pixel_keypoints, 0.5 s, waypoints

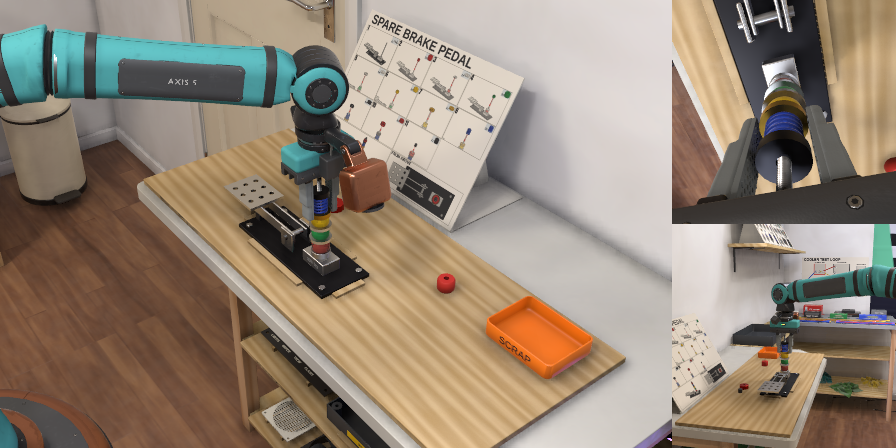R -26 -27 1355, 1 82 57, 81 -34 48, 35. Camera 887, -1 -82 -57

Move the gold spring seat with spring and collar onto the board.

R483279461473391464497378462
